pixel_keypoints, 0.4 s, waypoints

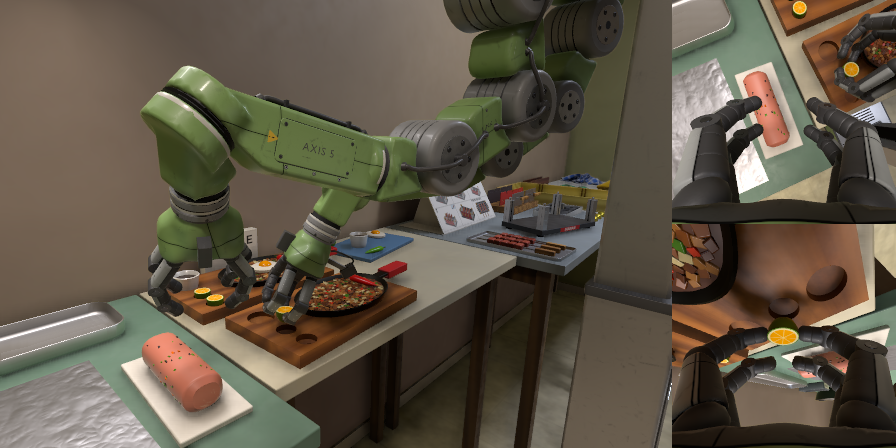R -105 149 702, -50 86 10, 21 23 -95, 27, tips 18 -22 131, 18 21 131, -18 17 130, -18 -17 130. L -174 90 545, -19 73 66, 93 -7 35, 49, tips 18 33 147, 18 -33 147, -18 -33 147, -18 33 146. Base. Camera 365, 1 -97 -23

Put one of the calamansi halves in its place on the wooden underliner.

R472541502437624492438637513t500503499i500496498m500499499r500501499 L365501500396595501337605498t500500500i500500500m500500500r500500501 B500500500
